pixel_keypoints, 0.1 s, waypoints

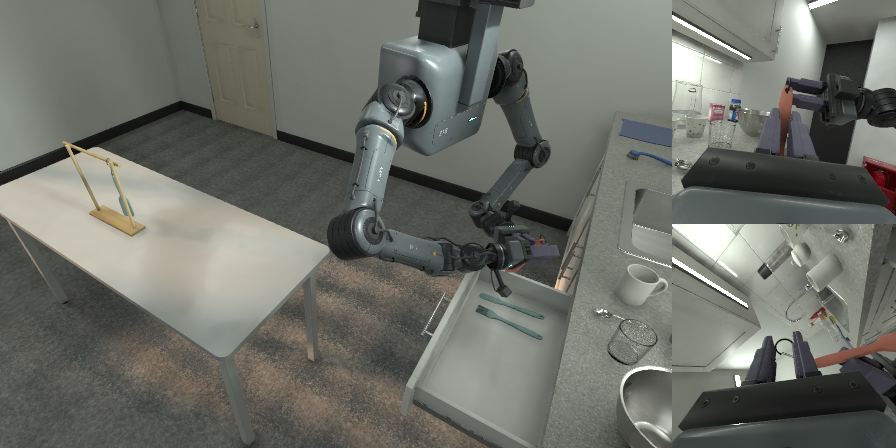R 539 74 1011, 100 -5 8, -6 38 92, 26. L 541 60 1113, 9 27 -96, -100 5 -8, 15. Base. Camera 1050, 1 -79 -62

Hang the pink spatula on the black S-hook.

R667535491714528505710535477 L670517501688533500697532499 B500500500
